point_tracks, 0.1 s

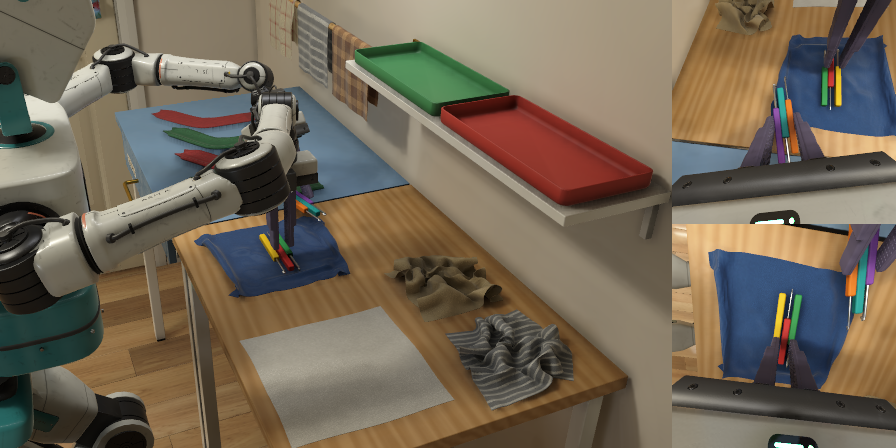R -101 30 1417, -1 86 50, 92 -19 34, 17. L -76 -57 1551, 34 94 1, -80 29 -52, 33. Base. Camera 1554, 0 -87 -50
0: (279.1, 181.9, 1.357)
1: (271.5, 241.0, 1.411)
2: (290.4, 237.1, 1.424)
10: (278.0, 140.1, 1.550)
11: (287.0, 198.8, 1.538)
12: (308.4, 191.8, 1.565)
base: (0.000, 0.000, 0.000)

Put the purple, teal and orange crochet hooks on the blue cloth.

0: (285.3, 180.4, 1.344)
1: (276.5, 240.1, 1.399)
2: (297.4, 235.7, 1.412)
10: (275.1, 142.1, 1.539)
11: (283.3, 201.1, 1.527)
12: (303.0, 195.4, 1.549)
